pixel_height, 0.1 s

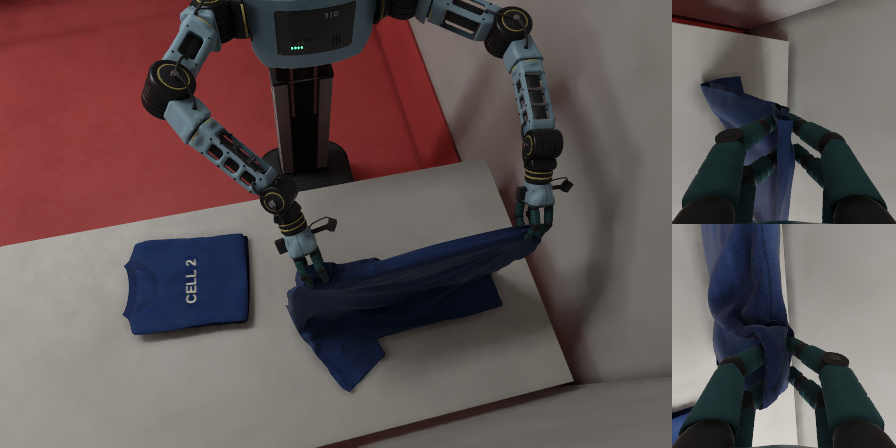R 7 1021 279, 37 69 -62, 9 -69 -72, 0, tips 18 -8 132, 19 7 133, -19 7 132, -19 -5 132. L 533 1023 400, 8 70 -71, 16 -71 -69, 0, tips 19 5 132, 19 -10 132, -19 0 129, -19 14 130. Base. Camera 1362, 5 93 38, 100 -5 0

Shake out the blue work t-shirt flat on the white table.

R315275337501500500500t501528482i500461470m500462471r500536471 L529231335501500500500t500473483i500539471m500529477r500469481 B500500500
